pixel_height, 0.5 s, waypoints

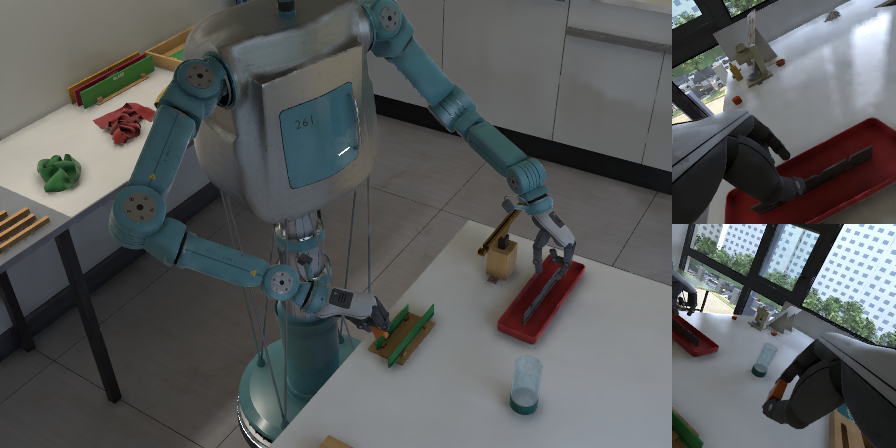R 24 1080 1115, 44 88 16, 86 -36 -37, 11, tips 16 26 124, 15 60 126, 7 45 63. L 422 1185 1384, -17 95 -25, -84 -1 54, 16, tips 15 -25 125, 15 -69 125, 6 -43 74. Base. Camera 1263, -3 60 80, 100 5 0

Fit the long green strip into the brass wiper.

R377326182500500501489t502515496i503485495 L544238178500500500501t500500500i500500500m500500500 B500500500
